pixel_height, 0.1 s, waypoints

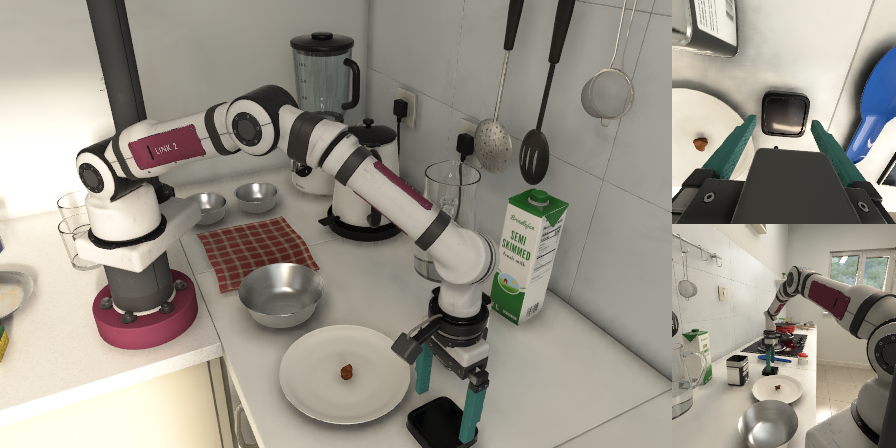R 144 571 478, 0 100 0, 50 0 -86, 80. Camera 618, 0 51 86, 100 0 0

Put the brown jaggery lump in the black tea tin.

R430381082500500500466
